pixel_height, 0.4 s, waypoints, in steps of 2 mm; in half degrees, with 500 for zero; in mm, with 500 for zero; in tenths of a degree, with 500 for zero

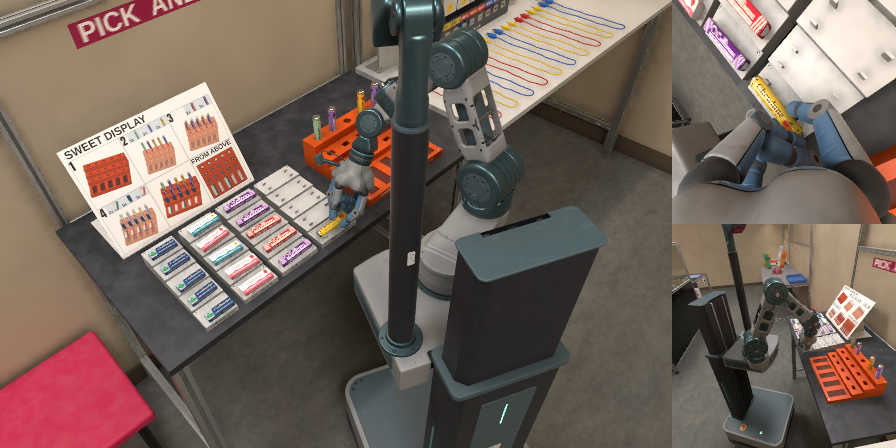R -49 988 997, -36 88 -33, 64 48 60, 0, tips 0 23 127, 18 0 161, 0 -18 94, -18 0 161. Base. Camera 1875, -4 71 70, 100 6 0

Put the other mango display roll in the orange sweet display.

R338217443500500500501t500505494i484500493m500495500r518500491 B500500500
